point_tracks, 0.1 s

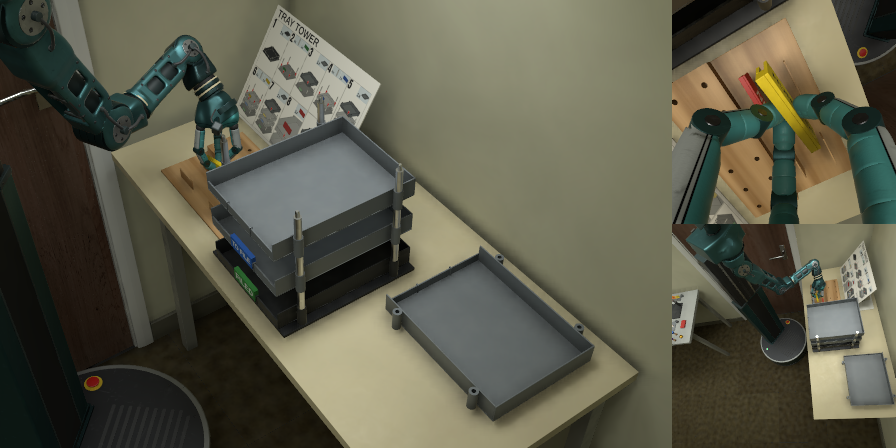R -252 -134 1908, -2 86 51, -92 -21 32, 6, tips 0 -8 150, 15 8 153, -7 4 150. Base. Camera 1363, 0 -73 -68
0: (215.4, 109.6, 1.847)
1: (223.4, 162.2, 1.903)
2: (213.0, 160.0, 1.912)
3: (0.000, -0.008, 0.150)
4: (0.015, 0.008, 0.153)
5: (-0.007, 0.004, 0.150)
base: (0.000, 0.000, 0.000)

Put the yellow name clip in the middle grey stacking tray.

0: (222.7, 89.4, 1.816)
1: (229.2, 144.4, 1.867)
2: (220.7, 143.0, 1.874)
3: (0.000, 0.002, 0.145)
4: (-0.008, -0.004, 0.140)
5: (0.006, -0.003, 0.141)
